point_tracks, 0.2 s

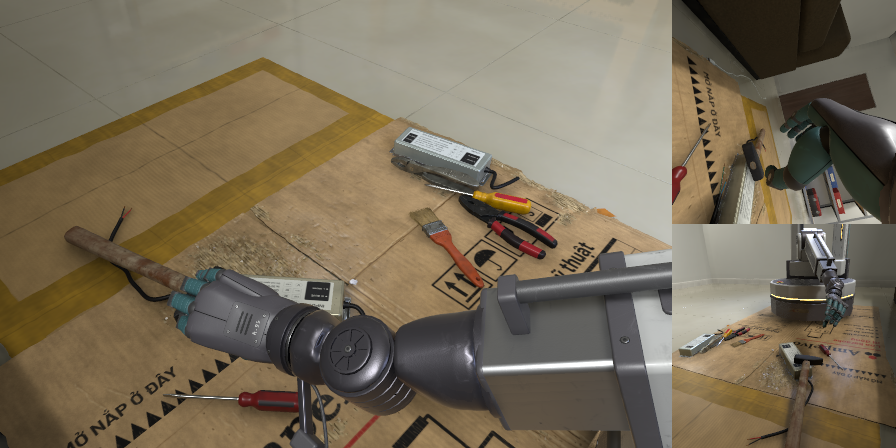R -132 111 604, -28 8 96, -91 -34 -23, 55, tips 15 12 122, 21 83 123, 4 83 123, -12 83 120, -28 84 106. Camera 655, 0 -73 -68
0: (227.0, 332.6, 0.489)
1: (249.7, 330.3, 0.612)
2: (185.7, 310.8, 0.595)
3: (0.015, 0.012, 0.122)
4: (0.021, 0.083, 0.123)
5: (0.004, 0.083, 0.123)
6: (-0.012, 0.083, 0.120)
7: (-0.028, 0.084, 0.106)

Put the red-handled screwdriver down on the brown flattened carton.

0: (228.0, 324.2, 0.489)
1: (253.3, 338.3, 0.608)
2: (192.2, 310.9, 0.598)
4: (0.021, 0.082, 0.122)
6: (-0.012, 0.084, 0.120)
